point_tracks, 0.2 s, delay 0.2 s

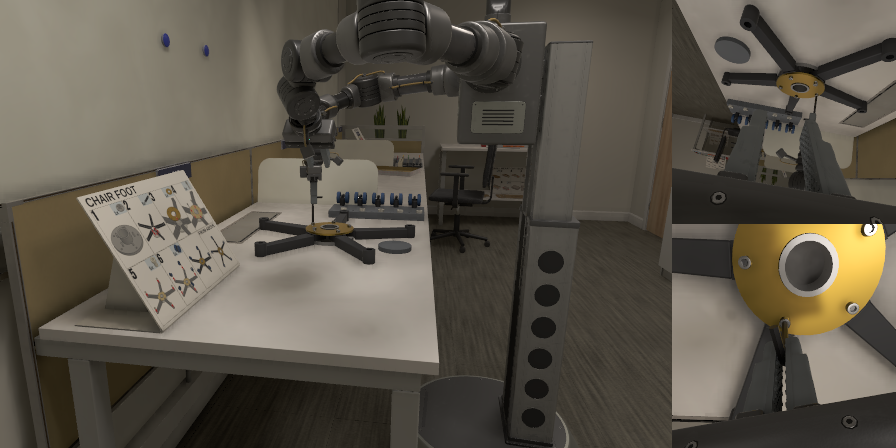R -75 -81 1609, 0 97 24, 11 23 -97, 5. L -41 -149 1136, 17 52 83, -97 -5 23, 30. Base. Camera 429, 0 -97 -24
0: (312.5, 163.1, 1.581)
1: (312.6, 198.2, 1.621)
2: (313.1, 199.6, 1.597)
10: (306.8, 125.3, 1.036)
11: (307.7, 160.2, 1.142)
12: (327.9, 160.7, 1.131)
base: (0.000, 0.000, 0.000)

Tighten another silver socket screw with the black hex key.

0: (312.3, 160.6, 1.579)
1: (312.6, 195.8, 1.617)
2: (312.9, 196.9, 1.598)
10: (306.9, 125.2, 1.037)
11: (307.8, 160.1, 1.143)
12: (327.9, 160.6, 1.131)
